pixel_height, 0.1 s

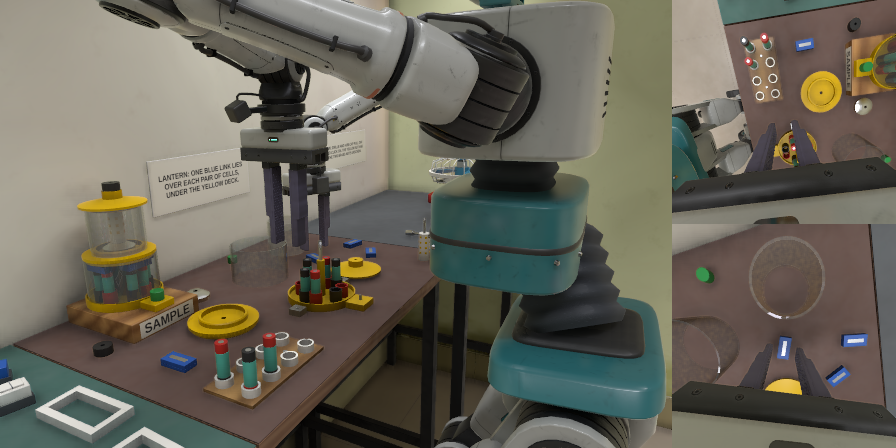R -58 324 1092, 0 100 0, 81 0 59, 42. L -80 208 740, 0 100 1, -87 0 50, 29. Base. Camera 367, -1 25 97, 100 2 0

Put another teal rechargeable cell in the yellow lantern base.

R313242044500500500500 L281252147499500500500 B500500500
